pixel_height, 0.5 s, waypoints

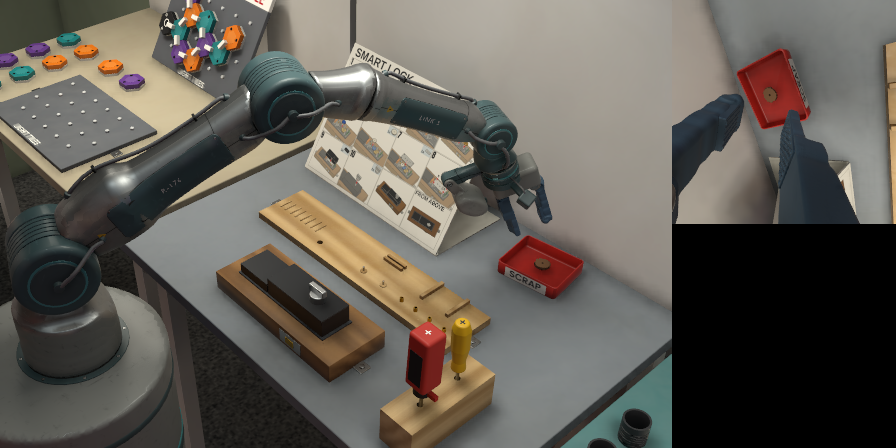R 326 1014 1326, 33 93 18, -93 35 -12, 42. Camera 1158, 0 61 80, 100 1 0

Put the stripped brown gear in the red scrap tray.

done
